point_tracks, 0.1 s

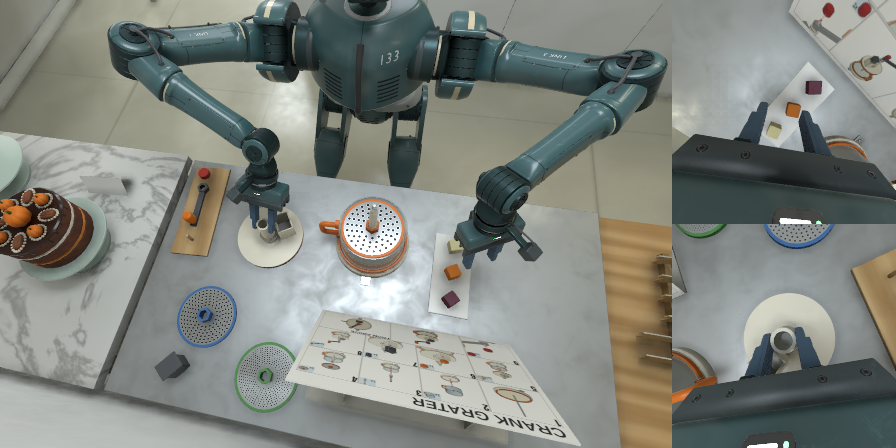R -173 3 851, -10 77 63, -95 -27 17, 31. L 297 71 732, 15 60 79, -95 30 -6, 45. Base. Camera 1648, -7 -39 -92
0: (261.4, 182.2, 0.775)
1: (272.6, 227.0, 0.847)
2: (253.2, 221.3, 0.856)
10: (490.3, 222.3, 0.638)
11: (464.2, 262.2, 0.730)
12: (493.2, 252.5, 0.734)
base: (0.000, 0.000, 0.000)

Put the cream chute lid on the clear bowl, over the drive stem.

0: (260.4, 180.0, 0.766)
1: (265.7, 223.7, 0.841)
2: (257.9, 221.4, 0.844)
10: (490.1, 222.2, 0.638)
11: (464.1, 262.1, 0.730)
12: (493.1, 252.5, 0.734)
